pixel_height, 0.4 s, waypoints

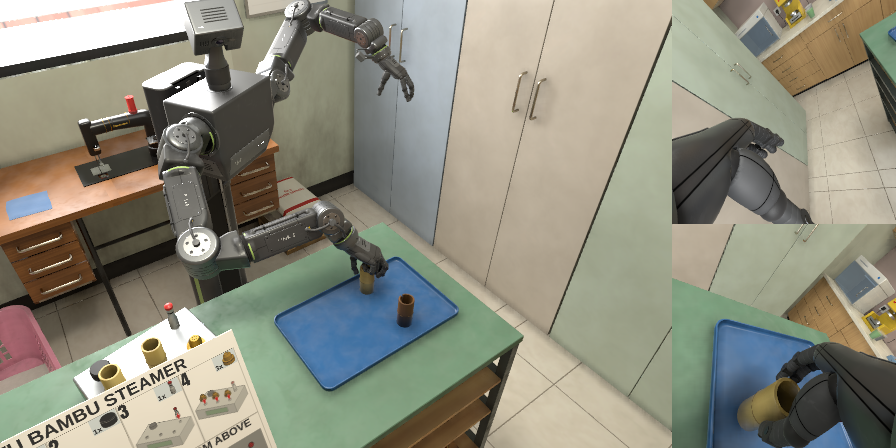R 65 860 896, 0 100 0, 99 0 -11, 42, tips 13 12 104, 20 66 105, 5 67 105, -8 34 56, -18 33 50. L 172 634 1459, 0 100 0, -89 0 45, 81, tips 13 10 103, 18 -89 104, 3 -90 105, -11 -90 102, -24 -88 86. Base. Camera 929, -1 62 79, 100 2 0

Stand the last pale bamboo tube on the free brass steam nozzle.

R367270070500499500475t500508500i499492500m500493500r500500499l500500500 L393094295500500500500 B500500500
